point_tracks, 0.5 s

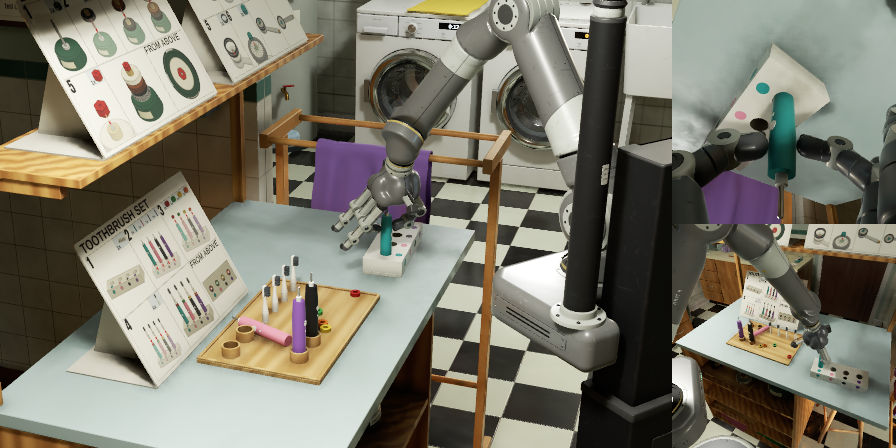R 112 12 2376, -12 74 66, -94 12 -31, 25, tips 0 -26 157, 30 105 172, 0 22 160, -30 105 172. Camera 1867, 0 -92 -38
0: (393.3, 187.6, 2.297)
1: (394.0, 227.1, 2.383)
2: (375.5, 229.6, 2.369)
3: (0.000, -0.026, 0.157)
4: (0.030, 0.105, 0.172)
5: (0.000, 0.022, 0.160)
6: (-0.030, 0.105, 0.172)

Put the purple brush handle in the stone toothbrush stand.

0: (393.3, 187.6, 2.297)
1: (397.1, 226.6, 2.386)
2: (372.3, 230.0, 2.367)
3: (0.000, -0.033, 0.157)
4: (0.030, 0.119, 0.162)
5: (0.000, 0.031, 0.160)
6: (-0.030, 0.119, 0.162)
